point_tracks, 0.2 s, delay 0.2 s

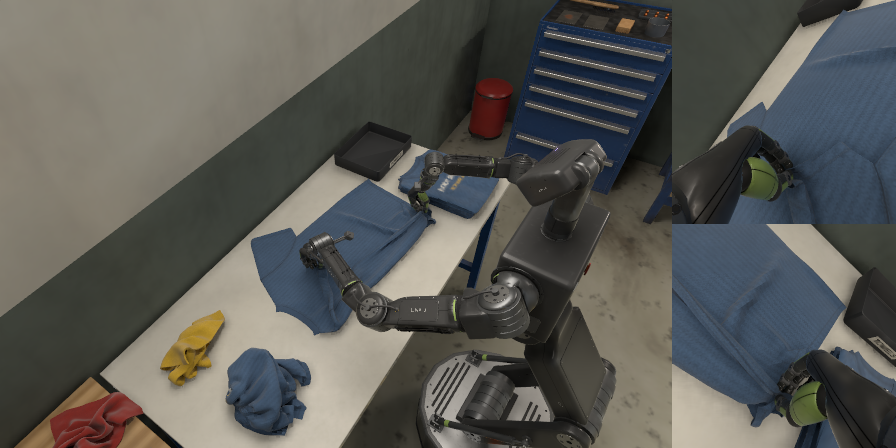R 332 -52 1746, 39 79 47, -70 -8 71, 2, tips 15 41 122, 21 58 124, 4 60 125, -12 55 122, -28 58 109. L -57 141 1598, 9 73 67, 43 58 -69, 0, tips 15 -42 123, 21 -56 125, 4 -54 125, -12 -51 122, -28 -53 110. Base. Camera 1294, -6 -68 -73
0: (412.9, 182.9, 1.690)
1: (425.1, 209.5, 1.738)
2: (420.1, 209.2, 1.754)
3: (0.015, 0.041, 0.122)
4: (0.021, 0.058, 0.124)
5: (0.004, 0.060, 0.125)
6: (-0.012, 0.055, 0.122)
7: (-0.028, 0.058, 0.109)
10: (314.4, 239.1, 1.517)
11: (319.8, 265.5, 1.591)
12: (317.5, 261.8, 1.605)
13: (0.015, -0.042, 0.123)
14: (0.021, -0.056, 0.125)
15: (0.004, -0.054, 0.125)
16: (-0.012, -0.051, 0.122)
17: (-0.028, -0.053, 0.110)
base: (0.000, 0.000, 0.000)

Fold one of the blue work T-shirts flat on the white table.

0: (413.7, 183.8, 1.698)
1: (425.6, 210.3, 1.748)
2: (421.2, 210.0, 1.762)
3: (0.016, 0.044, 0.121)
4: (0.021, 0.055, 0.123)
5: (0.004, 0.059, 0.124)
7: (-0.027, 0.058, 0.109)
10: (315.7, 238.3, 1.530)
11: (321.1, 264.6, 1.604)
12: (318.8, 261.0, 1.618)
13: (0.016, -0.048, 0.121)
14: (0.020, -0.050, 0.123)
15: (0.004, -0.053, 0.124)
17: (-0.027, -0.053, 0.109)
